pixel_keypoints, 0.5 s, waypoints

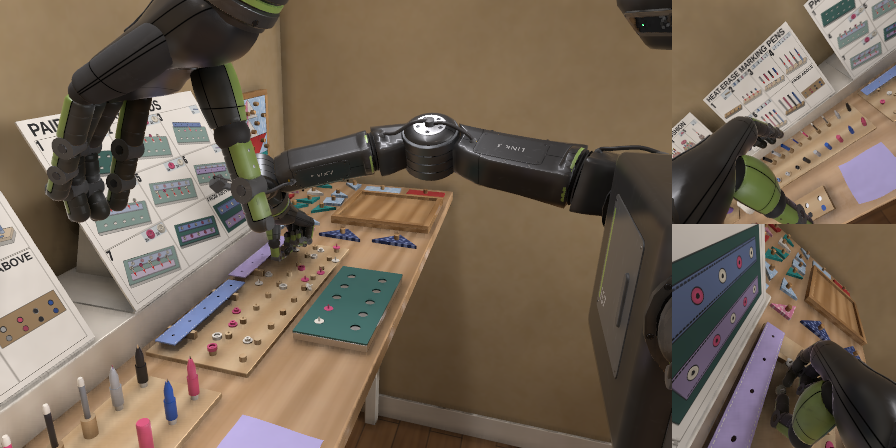R -101 70 1047, 0 94 34, 42 -31 85, 2, tips 17 34 106, 18 58 107, 7 44 65, -10 42 58, -22 41 52. L -105 -13 351, 0 94 34, 94 11 -31, 96, tips 15 12 123, 21 -106 124, 4 -106 125, -13 -107 122, -28 -104 102. Base. Camera 435, 0 -94 -34

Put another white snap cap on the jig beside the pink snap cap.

R455459467455550471458545467t500502499i500497499m500500503r500500502l501499502 L323184500 B500500500
